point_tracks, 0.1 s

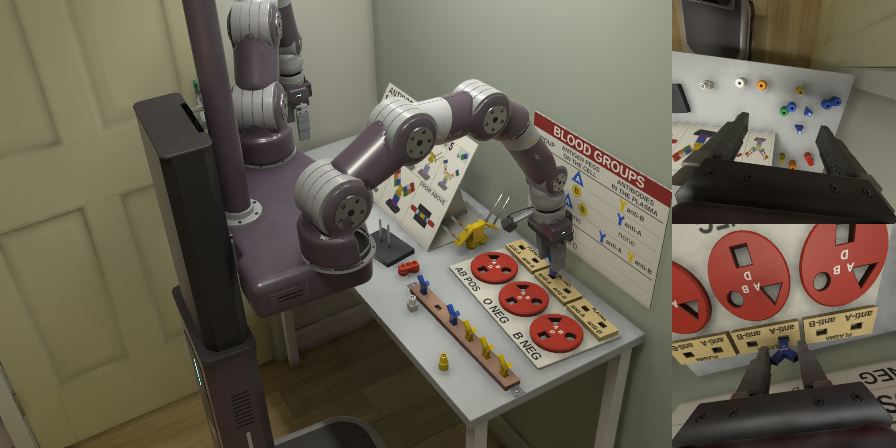R 465 75 1704, 21 76 61, -38 -51 77, 38. L -100 -249 2014, 8 81 58, -40 -51 76, 94. Base. Camera 1164, -8 -81 -58
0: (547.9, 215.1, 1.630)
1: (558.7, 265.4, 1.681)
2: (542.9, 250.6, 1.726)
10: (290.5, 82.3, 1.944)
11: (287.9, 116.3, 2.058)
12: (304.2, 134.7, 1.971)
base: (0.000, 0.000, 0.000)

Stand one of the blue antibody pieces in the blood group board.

0: (547.6, 215.8, 1.632)
1: (557.5, 265.2, 1.685)
2: (543.4, 252.0, 1.725)
10: (290.4, 82.3, 1.944)
11: (287.8, 116.2, 2.058)
12: (304.1, 134.7, 1.971)
